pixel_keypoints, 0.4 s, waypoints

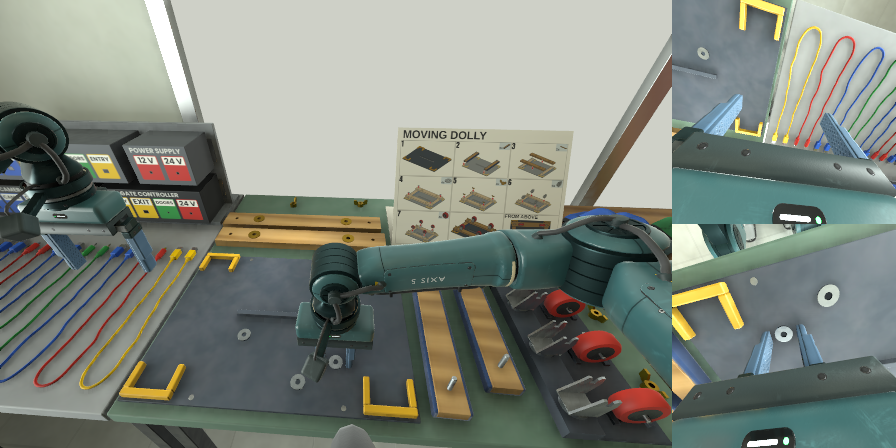R 0 229 476, 0 80 60, -100 -4 5, 34. L -362 61 449, 0 80 60, -100 -3 4, 110. Base. Camera 481, 0 -80 -60

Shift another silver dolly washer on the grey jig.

R499636499505700502493698498 L234459500 B500500500
